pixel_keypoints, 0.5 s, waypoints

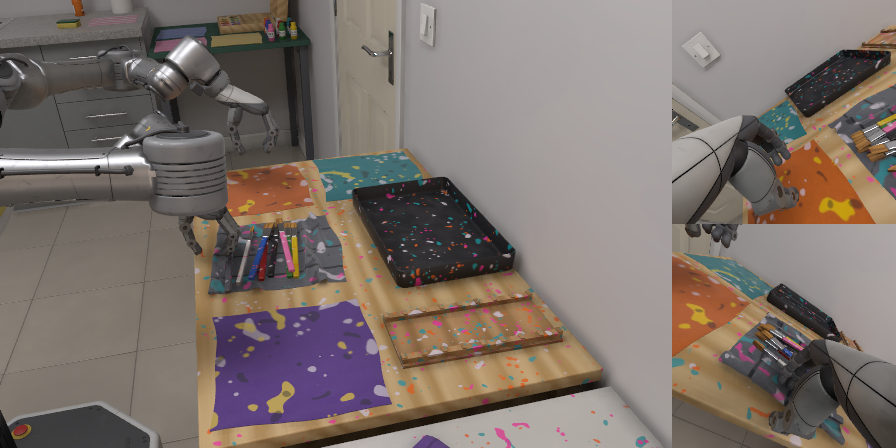R -247 43 1165, 7 85 53, 99 -12 6, 40, tips 14 23 134, 24 79 135, 7 79 135, -11 79 132. L -185 -173 1323, 5 89 45, -97 15 -18, 40, tips 14 -23 134, 25 -79 135, 6 -79 135, -11 -79 131. Base. Camera 1427, -4 -87 -49

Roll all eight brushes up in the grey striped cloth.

R356455499353536499383531499t500500500i500500500m500501500r500500500 L412306500404387500433382501t500500500i500500500m500501500r500500500 B500500500
